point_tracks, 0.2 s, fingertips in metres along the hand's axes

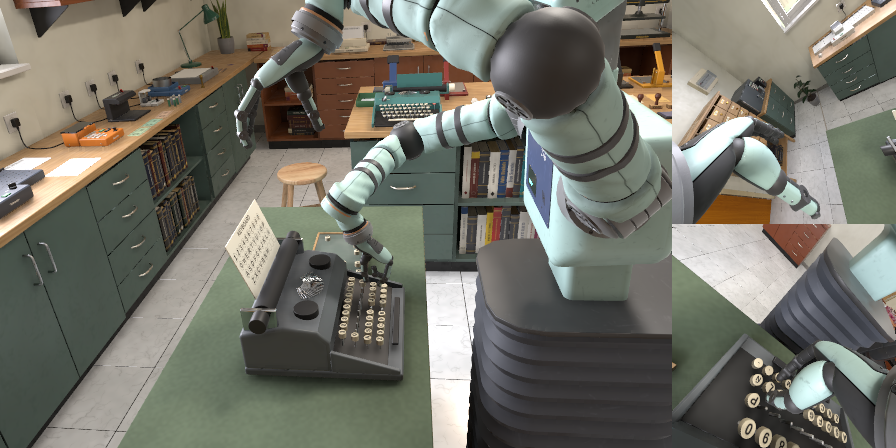R 84 126 1181, -15 85 51, 94 27 -18, 8, tips 13 24 105, 13 54 106, 5 36 62. L -69 -121 684, 7 89 46, 92 -24 32, 81, tips 13 10 103, 18 -89 104, 3 -90 105. Base. Camera 746, -7 -89 -46
0: (382.7, 234.6, 1.119)
1: (366.3, 277.3, 1.183)
2: (378.3, 281.0, 1.178)
3 thumb: (0.013, 0.024, 0.105)
4 index: (0.013, 0.054, 0.106)
5 middle: (0.005, 0.036, 0.062)
10: (270.4, 32.9, 0.629)
11: (317.9, 123.1, 0.700)
12: (244.4, 137.1, 0.668)
13 thumb: (0.013, 0.010, 0.103)
14 index: (0.018, -0.089, 0.104)
15 middle: (0.003, -0.090, 0.105)
base: (0.000, 0.000, 0.000)

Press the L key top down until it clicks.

0: (382.5, 234.7, 1.120)
1: (366.2, 277.6, 1.184)
2: (378.2, 281.3, 1.179)
10: (270.1, 33.0, 0.629)
11: (317.7, 123.3, 0.700)
12: (244.1, 137.3, 0.668)
